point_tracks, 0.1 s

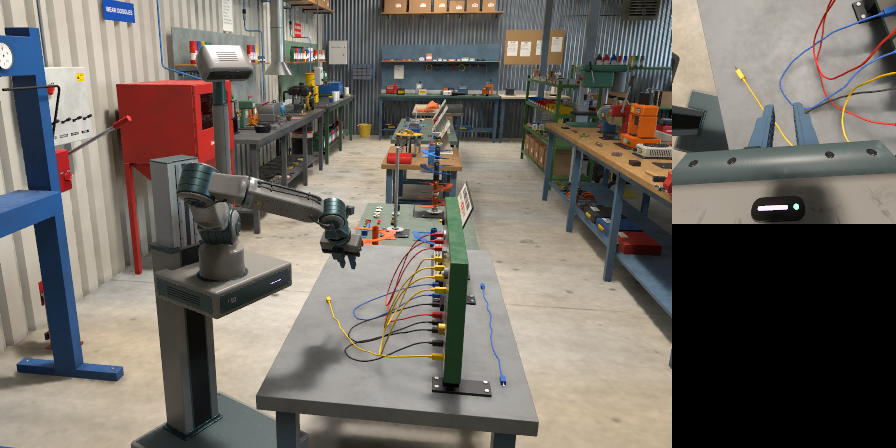R 35 117 1699, 20 64 74, 94 9 -33, 22. Base. Camera 773, 0 -96 -28
0: (338.9, 237.5, 1.610)
1: (340.3, 261.9, 1.706)
2: (353.8, 263.6, 1.692)
base: (0.000, 0.000, 0.000)

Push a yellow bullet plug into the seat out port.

0: (336.2, 242.0, 1.664)
1: (332.8, 265.6, 1.760)
2: (346.4, 266.3, 1.754)
